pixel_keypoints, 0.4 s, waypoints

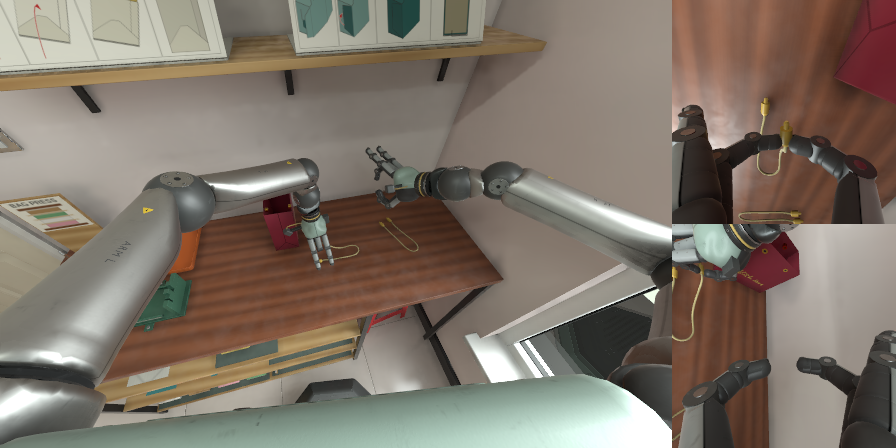R 119 -117 672, -63 -12 77, -16 -95 -28, 26, tips 0 -23 129, 23 100 131, 0 21 130, -23 100 131. L -66 74 803, 7 68 73, -33 -68 66, 5, tips 0 14 128, 23 -92 138, 0 -9 130, -23 -92 138. Base. Camera 722, 0 -65 -76

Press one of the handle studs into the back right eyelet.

R574440499539450497538431501t500500500i500504496m500500500r500504496 L471474357480503389482507400t500485489i500508505m500525482r500508505 B500500500
